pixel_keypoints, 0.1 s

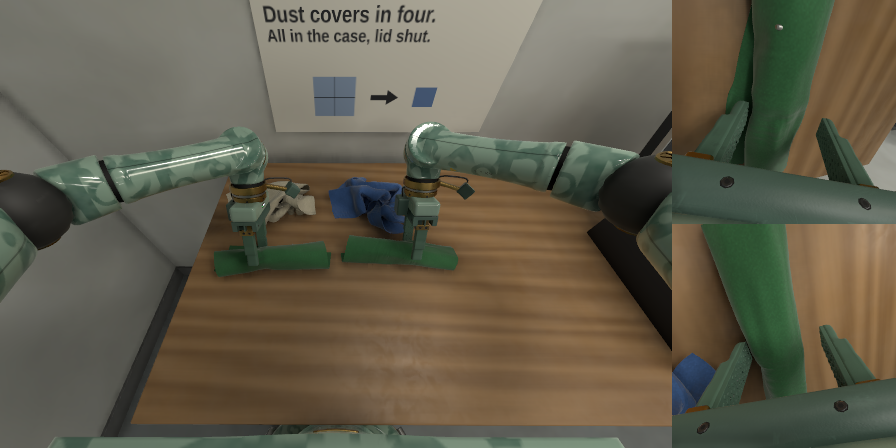R 168 46 563, 0 90 44, -1 44 -90, 66. L -171 58 557, 0 90 43, 1 43 -90, 66. Base. Head 0 52. Camera 517, 0 -62 -78

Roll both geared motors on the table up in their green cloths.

R585458465571513490580550500 L411467467416558501425521492 B500500500
